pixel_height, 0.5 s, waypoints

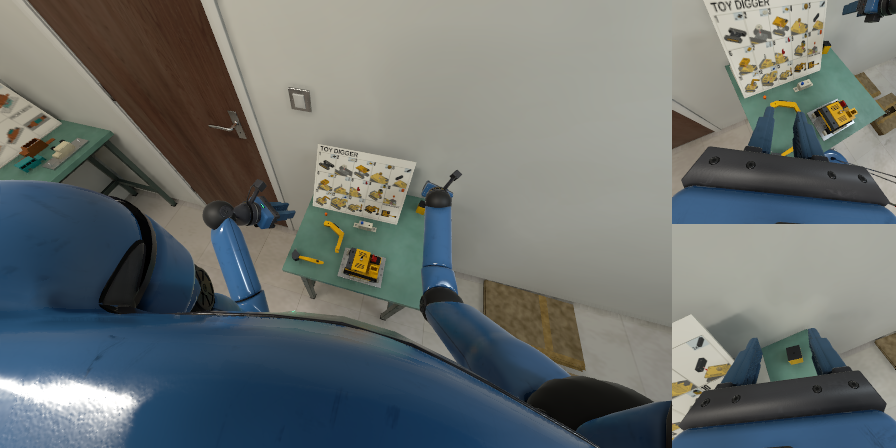R 400 706 565, 36 59 72, 87 7 -49, 66. L -160 623 406, 59 64 48, 63 0 -77, 29. Base. Camera 933, 0 87 49, 100 0 0

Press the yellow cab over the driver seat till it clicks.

R435187225498495492500 L287210310500501500500 B500500500
